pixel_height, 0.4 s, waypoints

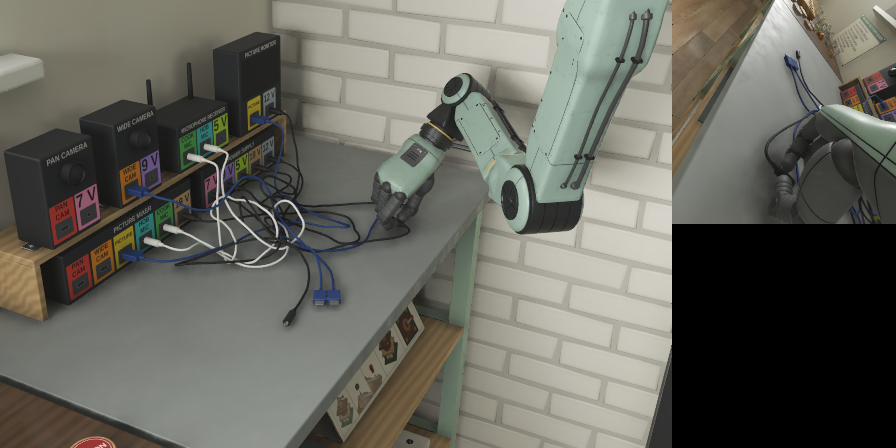R 124 698 1355, -20 96 20, -70 0 -71, 0, tips 23 43 129, 25 69 131, 8 54 77, -14 51 68. Base. Camera 707, 1 46 89, 100 -2 0

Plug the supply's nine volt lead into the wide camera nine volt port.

R394225002500499499500t500502499i500496498m500499504r500498505
